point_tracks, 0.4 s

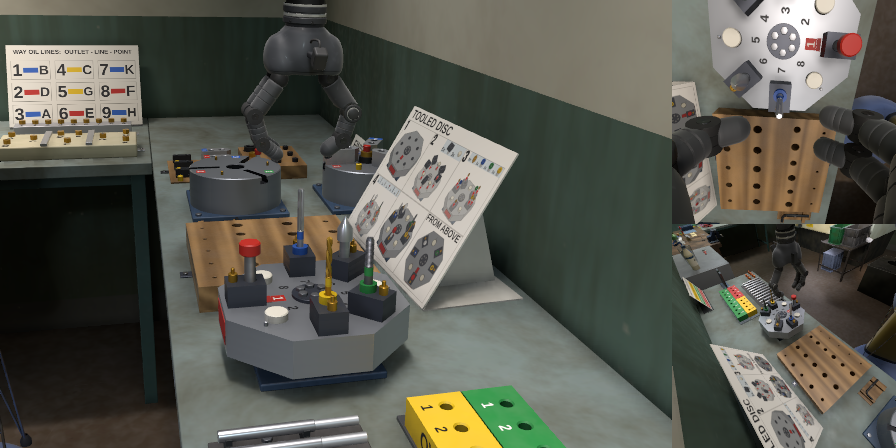R -51 -107 1101, -5 94 33, -97 4 -26, 57, tips 0 -41 167, 15 39 169, -15 38 168. Camera 1356, 3 -94 -33
0: (302.4, 65.5, 1.061)
1: (325.4, 148.7, 1.111)
2: (273.7, 149.7, 1.091)
3: (0.000, -0.041, 0.167)
4: (0.015, 0.039, 0.169)
5: (-0.015, 0.038, 0.168)

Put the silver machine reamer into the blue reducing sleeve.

0: (303.4, 30.0, 0.979)
1: (331.5, 121.4, 1.029)
2: (270.5, 122.5, 1.008)
3: (0.000, -0.043, 0.170)
4: (0.015, 0.043, 0.172)
5: (-0.015, 0.043, 0.172)
